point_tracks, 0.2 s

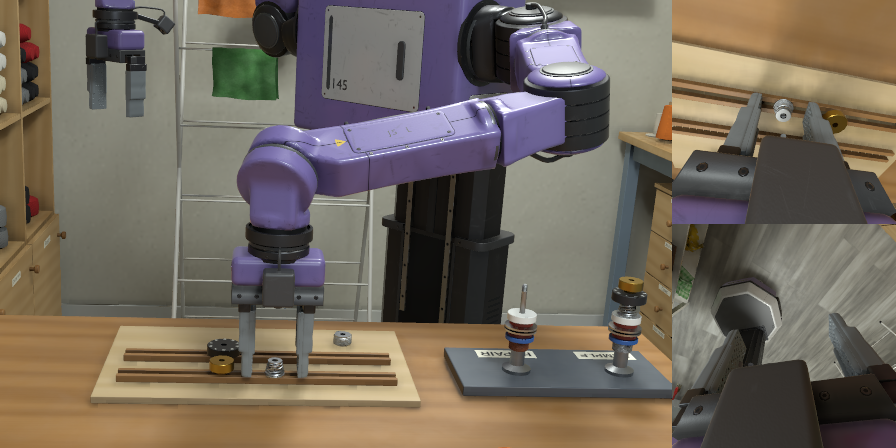R -359 -193 1488, -5 97 25, -73 -21 65, 94. L -66 148 979, -5 97 25, -100 -3 -9, 48. Base. Camera 420, 5 -97 -25
0: (114.4, 29.5, 1.459)
1: (135.7, 108.8, 1.451)
2: (95.3, 100.4, 1.525)
10: (277.4, 253.5, 0.949)
11: (241.9, 360.2, 0.976)
12: (305.2, 361.2, 0.982)
base: (0.000, 0.000, 0.000)

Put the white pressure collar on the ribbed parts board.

0: (114.4, 29.5, 1.459)
1: (135.7, 108.8, 1.452)
2: (95.3, 100.4, 1.525)
10: (278.7, 239.7, 0.946)
11: (243.0, 347.3, 0.972)
12: (306.6, 348.2, 0.978)
